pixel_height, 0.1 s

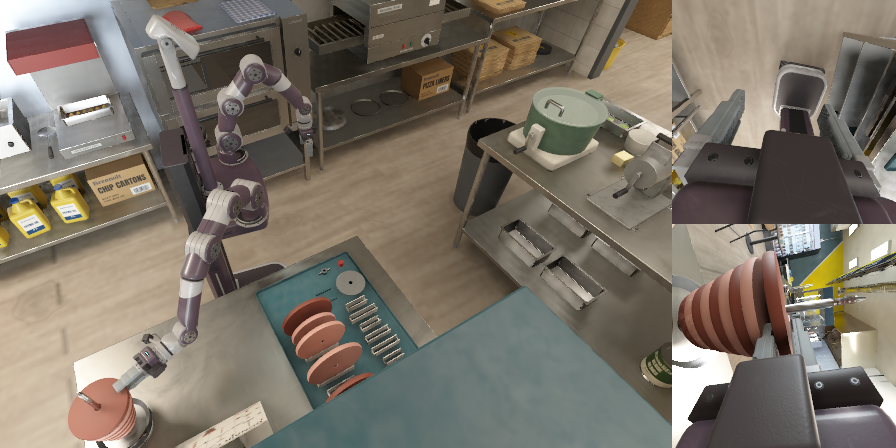R -623 1178 419, -67 7 -74, -5 -100 -5, 22. L -142 1168 1528, 0 100 0, 33 0 -94, 94. Base. Camera 1398, 0 75 67, 100 0 0

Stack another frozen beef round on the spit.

R124384220500500500509 L305147230500500500500 B500500500
